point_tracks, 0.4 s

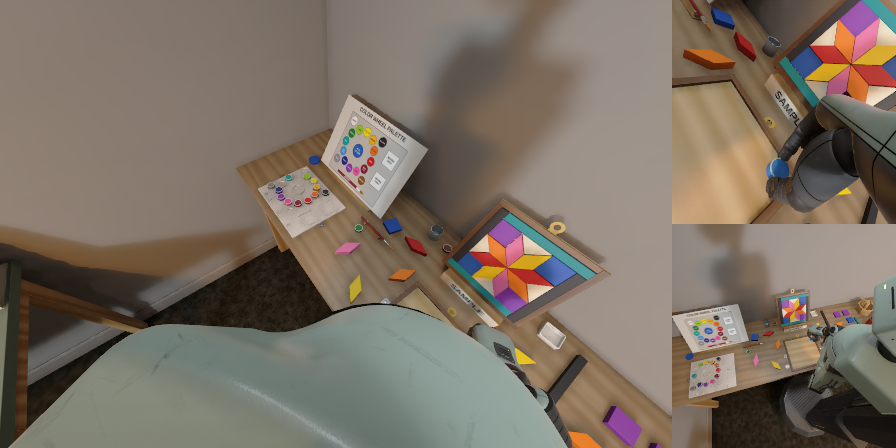R 335 327 613, 1 58 82, 46 -73 51, 13, tips 20 34 148, 21 77 150, 8 54 76, -13 52 67. Base. Camera 765, 0 -57 -82
0: (489.7, 342.3, 0.515)
1: (464.1, 356.6, 0.605)
2: (466.3, 343.9, 0.621)
3: (0.020, 0.034, 0.148)
4: (0.021, 0.077, 0.150)
5: (0.008, 0.054, 0.076)
6: (-0.013, 0.052, 0.067)
base: (0.000, 0.000, 0.000)

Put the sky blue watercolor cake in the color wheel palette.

0: (450.6, 304.6, 0.560)
1: (432.8, 320.6, 0.654)
2: (433.3, 313.4, 0.665)
3: (0.021, 0.048, 0.144)
4: (0.023, 0.062, 0.146)
